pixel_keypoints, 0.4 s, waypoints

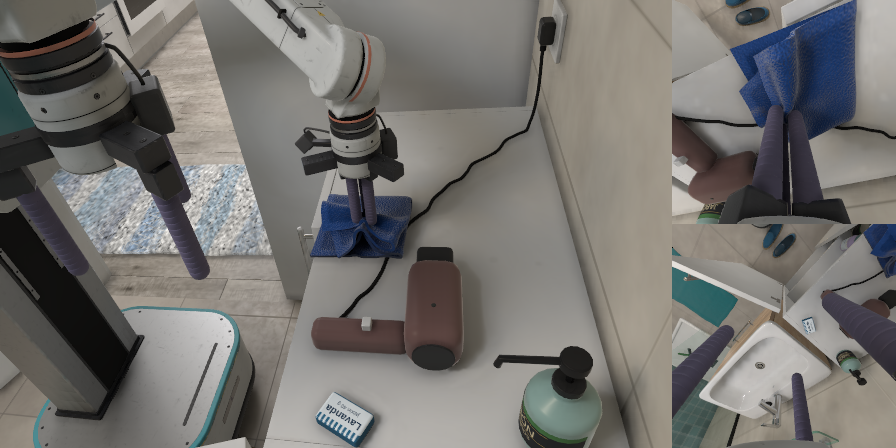R -164 13 444, 13 74 66, 16 -67 73, 116. L 46 -15 775, 14 74 66, 30 -66 69, 10. Camera 563, -13 -74 -65

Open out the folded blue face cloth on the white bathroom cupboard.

R256344500 L519380497530466500525488495
